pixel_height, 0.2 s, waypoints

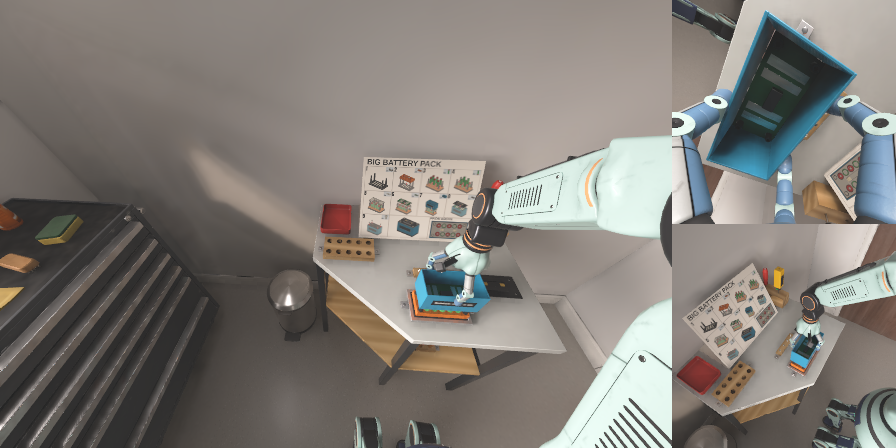R 309 540 314, 1 100 0, 7 0 100, 94, tips 0 -63 147, 44 26 147, -43 26 146. Base. Camera 682, 0 72 69, 100 0 0

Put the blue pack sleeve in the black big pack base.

R450278137500500500485t500512501i499491500m503491500
